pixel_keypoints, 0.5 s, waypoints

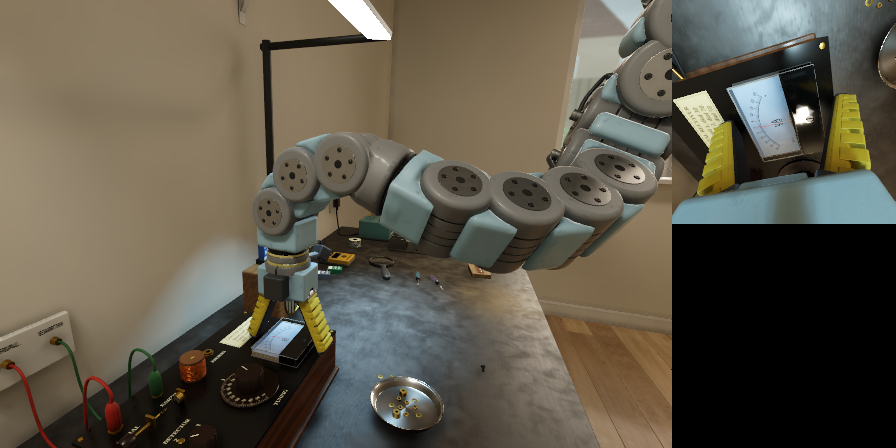R -76 192 564, -2 97 25, 93 10 -34, 92. Base. Camera 415, 1 -97 -24

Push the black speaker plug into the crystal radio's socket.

R440532530413626522472642535 B500500500
